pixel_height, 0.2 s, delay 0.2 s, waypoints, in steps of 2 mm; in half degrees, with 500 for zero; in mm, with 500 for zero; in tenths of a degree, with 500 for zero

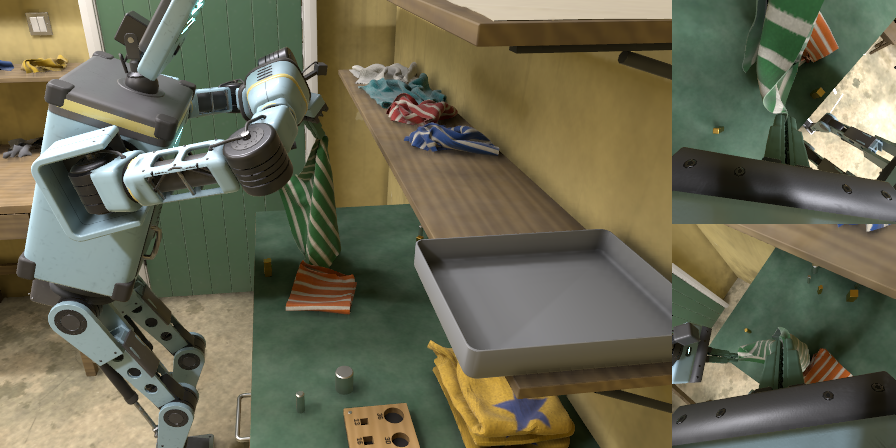R -43 414 1247, 37 82 44, 76 0 -64, 2. L -149 585 1368, 20 89 -41, -79 -10 -61, 2. Base. Camera 1600, 0 47 88, 100 0 0

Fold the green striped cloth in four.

R314132598499506500498 L281176511501505497499 B500500500
